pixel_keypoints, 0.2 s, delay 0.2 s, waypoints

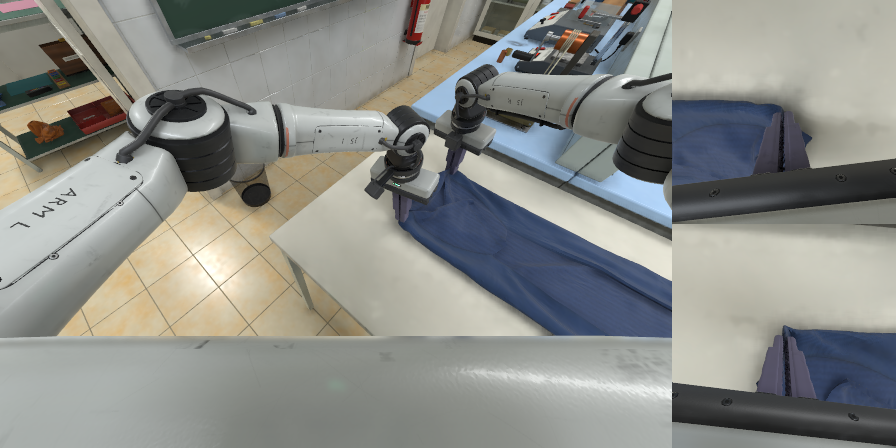R 350 -168 676, 26 41 87, 64 61 -48, 5. L 170 -23 580, 23 49 84, -78 -42 46, 3. Base. Head 0 57. Camera 1314, 0 -55 -84

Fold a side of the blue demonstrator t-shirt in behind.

R628356457614402463620405470 L567426453563473458569476464 B500500500 E500496
